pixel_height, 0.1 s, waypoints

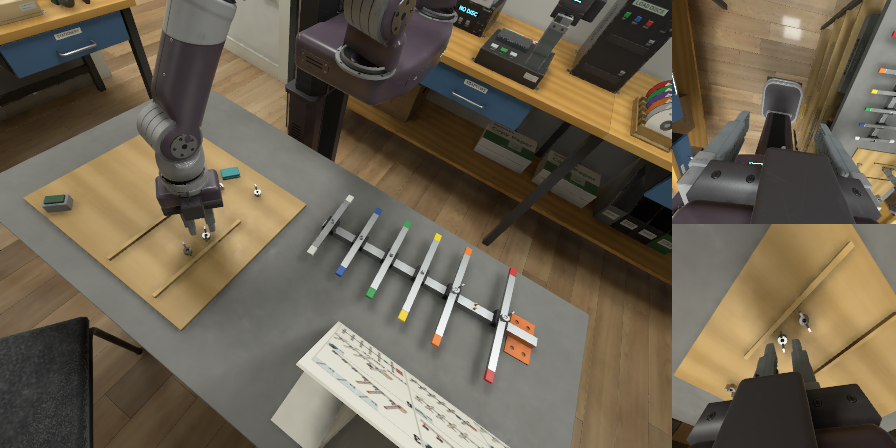R -176 542 346, 0 100 -1, -94 0 -33, 23. L 477 271 672, 0 100 0, -55 0 -83, 94. Base. Camera 593, 13 81 57, 99 -16 0

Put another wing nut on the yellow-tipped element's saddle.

R203227043501501500500 L539052322500500500500 B501500500
